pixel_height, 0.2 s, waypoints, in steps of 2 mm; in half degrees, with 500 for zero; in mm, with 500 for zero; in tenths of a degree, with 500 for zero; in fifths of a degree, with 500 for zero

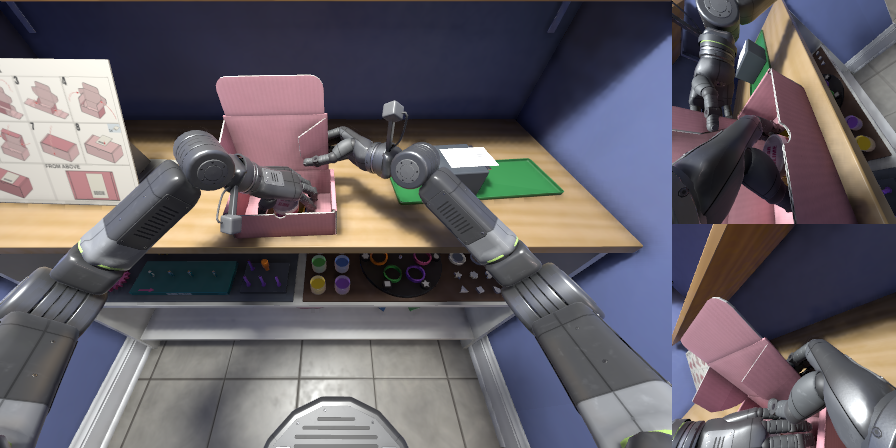R -56 294 460, -96 27 -4, -6 -5 100, 27, tips 15 15 125, 21 59 126, 4 56 126, -13 56 122, -28 57 109. L -111 402 394, -9 94 33, -96 1 -28, 96, tips 15 11 123, 21 -107 124, 4 -106 125, -13 -107 122, -28 -105 102. Base. Head 0 40. Camera 1267, 0 75 66, 100 0 0

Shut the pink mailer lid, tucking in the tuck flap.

R309152486500500500473t501526495i500486495m500496497r500497499l500496500 L287210429499500501491t502497501i501501500m500501500r500501500l500500500 B500500500
